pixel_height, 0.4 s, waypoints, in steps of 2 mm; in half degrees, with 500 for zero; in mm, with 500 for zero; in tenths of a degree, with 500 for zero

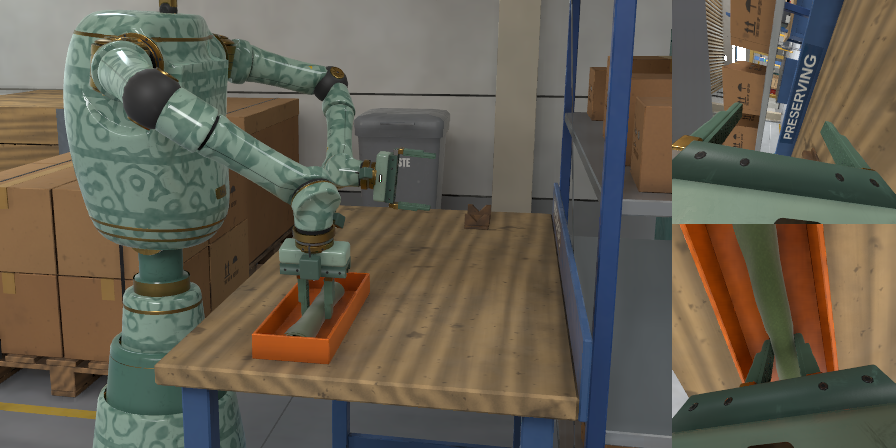R -33 474 1403, 3 99 16, 98 1 -21, 29. L 210 356 1961, 98 8 -20, -8 100 3, 110. Base. Camera 1359, 0 23 97, 100 0 0

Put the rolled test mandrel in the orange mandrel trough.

R316308443500500500513 L427181502 B500500500
